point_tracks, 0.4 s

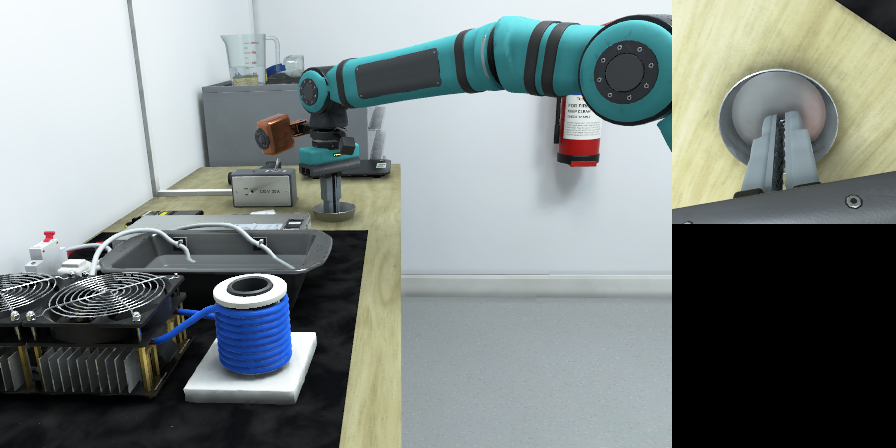R -8 -32 1152, 4 95 29, -80 20 -56, 5. Camera 328, -4 -95 -29
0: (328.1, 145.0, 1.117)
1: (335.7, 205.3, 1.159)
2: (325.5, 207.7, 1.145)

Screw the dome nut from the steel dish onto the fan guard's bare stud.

0: (326.2, 127.7, 1.104)
1: (333.0, 189.5, 1.145)
2: (324.8, 191.4, 1.133)
